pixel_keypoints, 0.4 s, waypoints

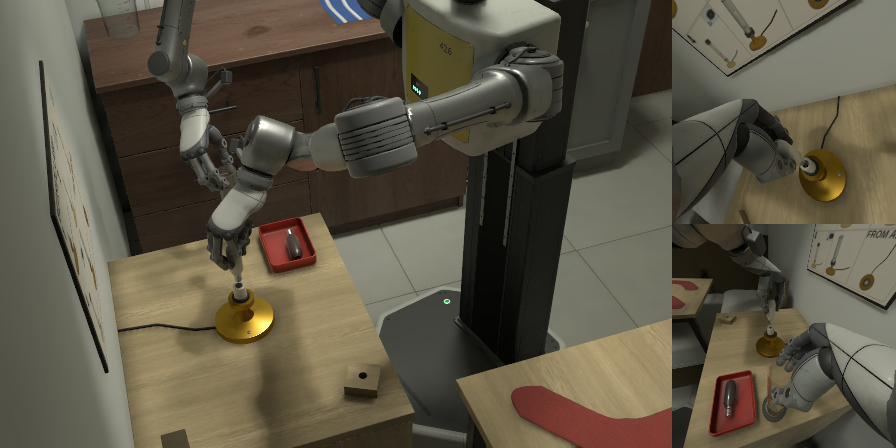R -230 -100 1748, 50 74 45, -29 63 -72, 34, tips 14 25 134, 26 75 135, 7 75 135, -11 46 61. L -191 58 1569, 6 76 64, 64 -52 56, 20, tips 16 -32 134, 25 -68 135, 7 -69 136, -11 -46 60. Base. Camera 1228, -5 -76 -64

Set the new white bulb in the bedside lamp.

R357359499394419497386436503t497522494i499489498m500489496r500499500 L389473503402542500393553505t501478493i498509497m500512495r500500500 B500500500
